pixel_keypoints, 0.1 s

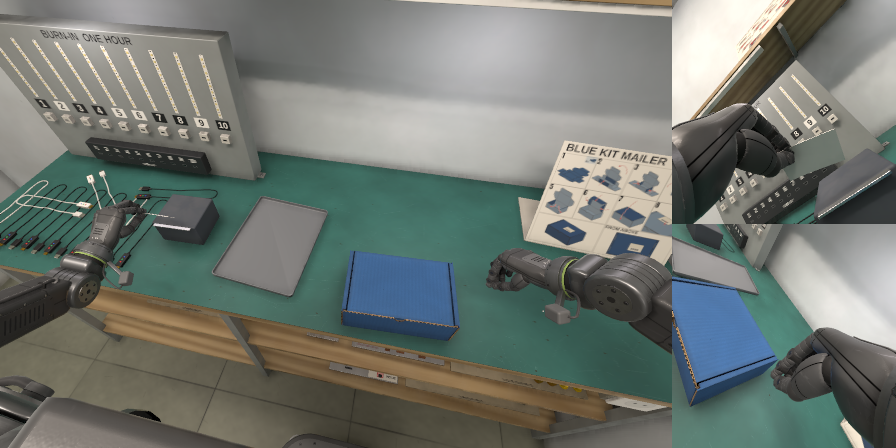R 302 114 575, -14 60 79, -39 -77 51, 0, tips 12 37 103, 19 43 106, 3 42 105, -11 42 102, -23 44 92. L -451 -23 702, 15 -30 94, -9 94 32, 0, tips 12 -37 103, 15 -44 105, 3 -45 105, -10 -39 102, -23 -41 92. Base. Head 12 50. Camera 1477, 0 -64 -77

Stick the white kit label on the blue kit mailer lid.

R698539500t500500499i500498499m500500500r500500500l500500500 L260508500306490500306477500t506481491i501515494m501507497l500501500 B500500500
